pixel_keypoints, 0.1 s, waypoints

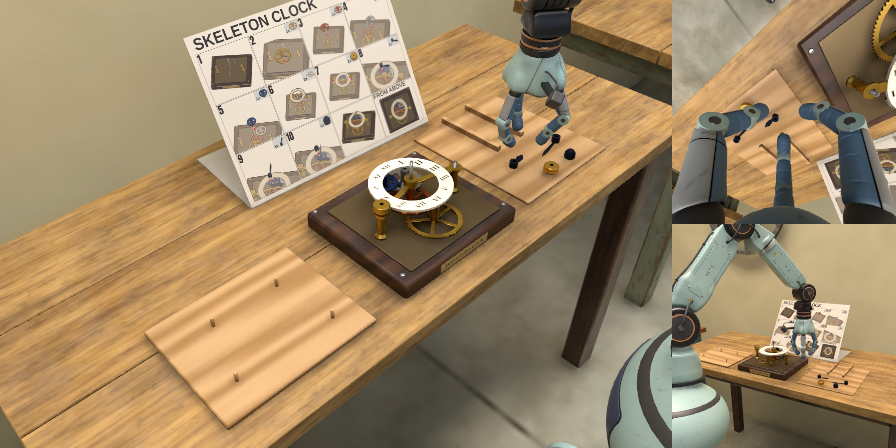R 307 -149 1117, 2 75 66, -91 -26 32, 41, tips 0 -29 146, 24 14 146, -25 14 147. Base. Camera 758, -3 -75 -66

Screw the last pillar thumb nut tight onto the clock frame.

R731280555734374557701371546t500501500i500500500m500500500 B500500500
